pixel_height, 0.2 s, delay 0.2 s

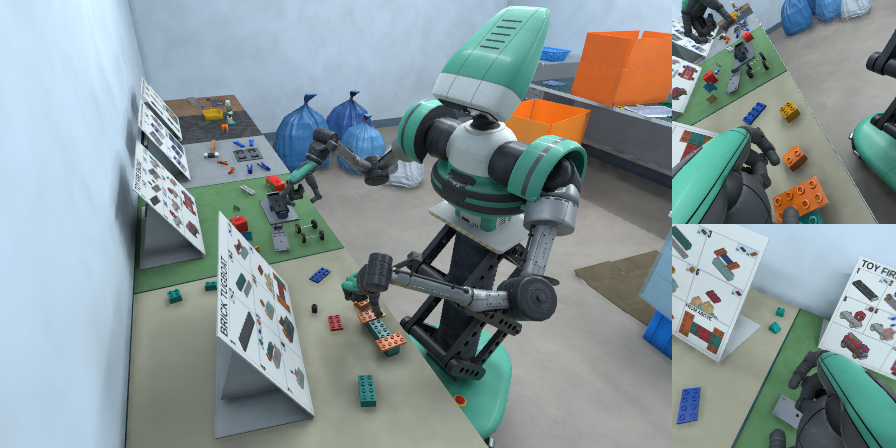R -98 597 1102, 13 94 -32, -93 0 -37, 30, tips 16 16 107, 16 78 107, 7 43 74, -10 40 66, -21 39 59. L 83 700 773, 14 99 6, 43 -1 -90, 31, tips 16 -15 107, 16 -78 108, 6 -44 69, -10 -40 61, -22 -40 56. Base. Camera 754, 0 51 86, 100 0 0

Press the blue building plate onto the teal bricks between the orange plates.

R302205156500500500501t500500500i501500500m500501499r500500500l500500500 L348285057500475500498t500499499i500500500m500501505r500499504l500500503 B500500500
